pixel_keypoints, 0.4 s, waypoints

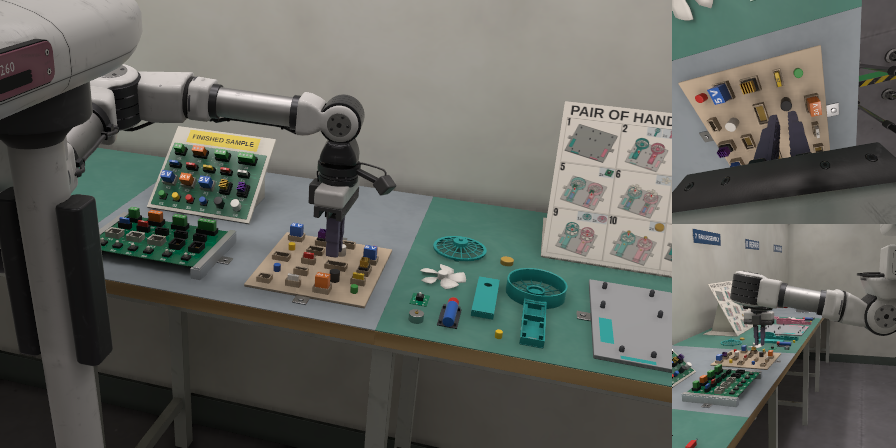R -3 39 1266, -6 91 41, -27 38 -88, 13. Camera 1427, 5 -91 -41

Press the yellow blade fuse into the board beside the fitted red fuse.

R527453494525546495520558495
